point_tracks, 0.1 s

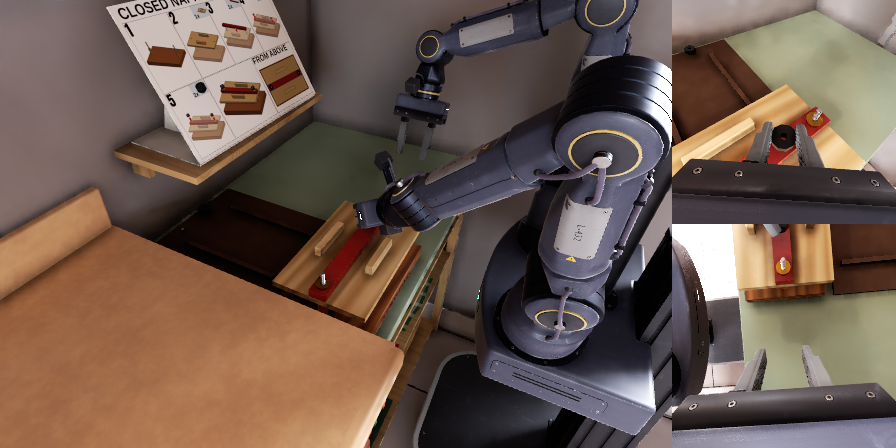R 174 -168 1029, -18 93 34, -88 -30 36, 44. L 66 -21 912, -28 5 96, 94 -20 29, 29. Base. Camera 680, 1 -79 -61
0: (423.2, 97.2, 0.988)
1: (423.9, 153.6, 1.017)
2: (397.6, 146.9, 1.040)
10: (391.1, 208.0, 0.797)
11: (378.2, 210.4, 0.919)
12: (356.4, 215.1, 0.905)
base: (0.000, 0.000, 0.000)

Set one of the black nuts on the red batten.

0: (423.0, 97.2, 0.989)
1: (423.7, 153.6, 1.018)
2: (397.4, 146.9, 1.041)
10: (390.6, 210.7, 0.802)
11: (375.9, 213.3, 0.922)
12: (358.4, 217.2, 0.911)
